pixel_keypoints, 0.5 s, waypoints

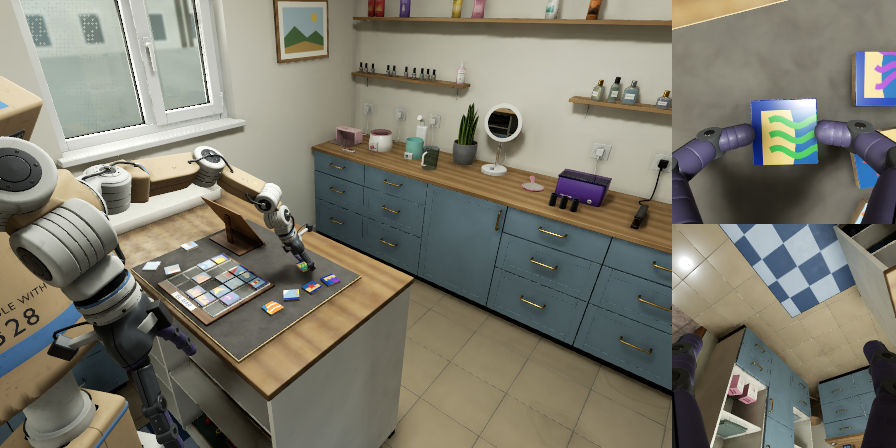R -195 210 512, 29 82 50, -20 -46 86, 126, tips 0 -74 146, 0 74 147. L -104 142 1406, 33 69 64, 59 37 -71, 43, tips 0 30 131, 0 -29 131. Base. Camera 1675, 0 -88 -47

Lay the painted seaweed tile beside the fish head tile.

R294647500337824500353682500i500500500 L418528472434561496422557474t500483492i500525487 B500500500
